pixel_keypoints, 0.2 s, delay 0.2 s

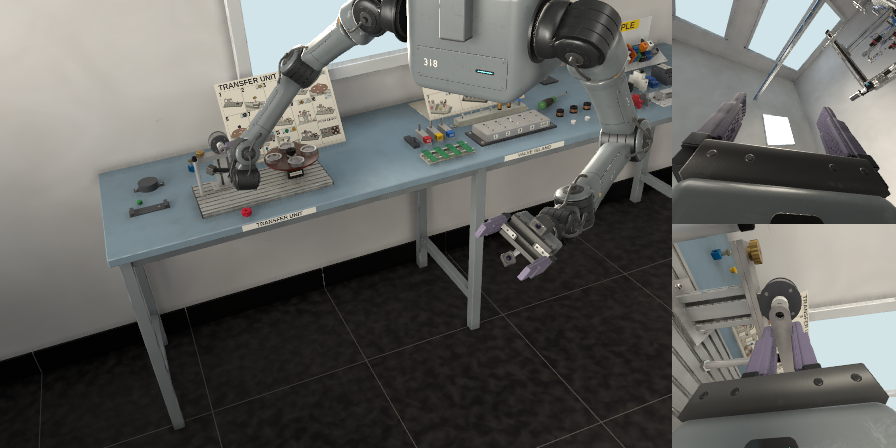R -328 -235 2013, -33 -49 80, -13 -82 -56, 23. L 293 46 1114, -68 20 -70, 61 68 -40, 94. Base. Camera 1871, -9 -83 -55

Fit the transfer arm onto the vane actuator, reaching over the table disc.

R403410503396390499394382506 L698516500 B500500500
